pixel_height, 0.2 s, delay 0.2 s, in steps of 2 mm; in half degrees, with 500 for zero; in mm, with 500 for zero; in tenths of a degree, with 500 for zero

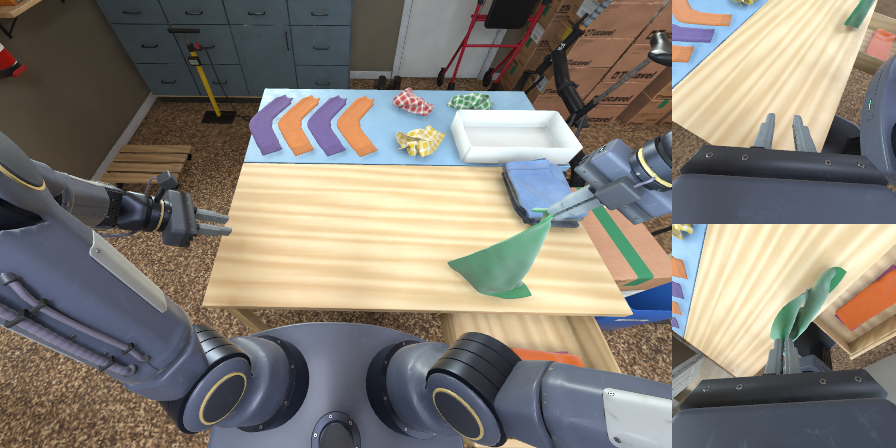R 391 379 271, -23 96 15, 65 27 -71, 3. L -259 518 330, 65 71 28, 39 0 -92, 25. Base. Camera 1528, 0 84 54, 100 0 0

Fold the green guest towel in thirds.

R528186594498523512497 L223224505 B500500500
